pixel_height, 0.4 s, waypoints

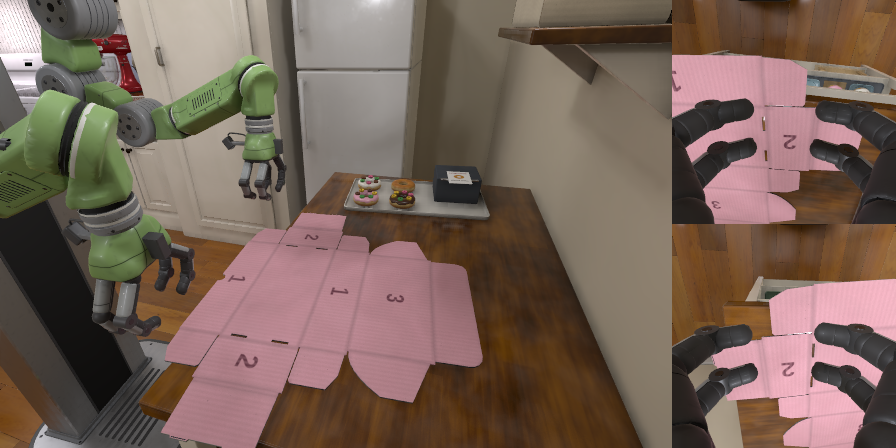R -261 339 368, 2 100 9, 23 -9 97, 46, tips 18 -31 131, 18 31 130, -18 31 130, -18 -31 130. L -174 336 737, -2 100 -8, 23 8 97, 46, tips 18 31 130, 18 -31 130, -18 -31 130, -18 30 130. Base. Camera 444, -1 49 87, 100 3 0

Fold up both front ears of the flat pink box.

R163302107499500500501t500500501i500500500m500500500r500500500 L267194106499500500501t500501500i500499500m500499500r500501500 B502491511
